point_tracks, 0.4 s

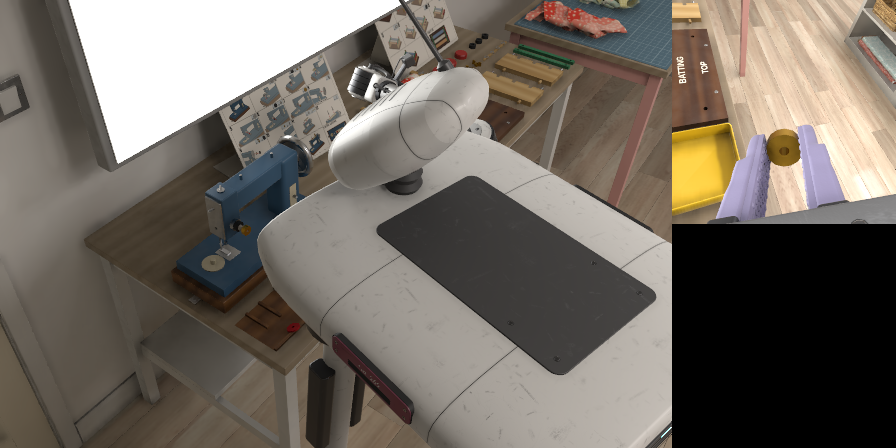R 234 -279 1697, 76 15 63, 61 19 -77, 22. Base. Camera 1266, 0 -75 -66
0: (396.8, 95.1, 1.620)
1: (425.4, 107.6, 1.713)
2: (437.9, 108.7, 1.680)
base: (0.000, 0.000, 0.000)

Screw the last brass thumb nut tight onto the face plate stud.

0: (396.4, 95.1, 1.620)
1: (425.9, 107.6, 1.710)
2: (436.7, 108.5, 1.682)
base: (-0.002, 0.040, 0.059)
